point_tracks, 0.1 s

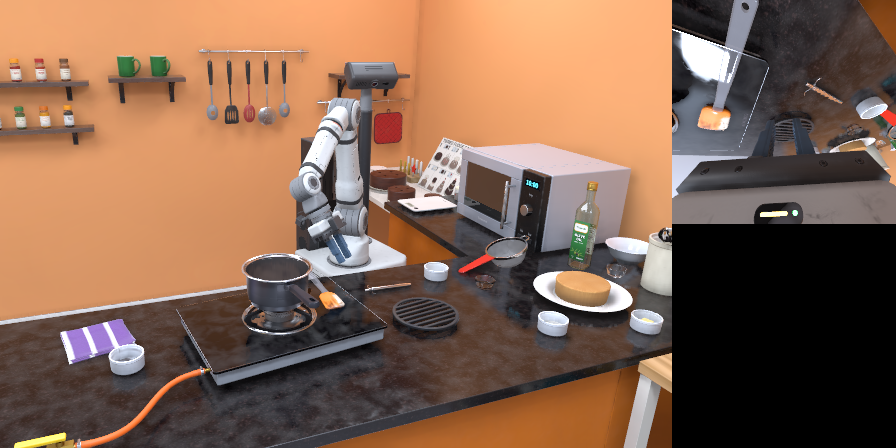R 22 92 1590, 48 87 9, 53 -37 76, 24. Base. Camera 740, 2 -94 -33
0: (322.2, 218.4, 1.579)
1: (338.6, 258.6, 1.573)
2: (346.7, 252.1, 1.607)
base: (0.000, 0.000, 0.000)

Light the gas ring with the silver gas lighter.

0: (332.5, 220.1, 1.581)
1: (347.8, 260.5, 1.583)
2: (352.5, 254.4, 1.622)
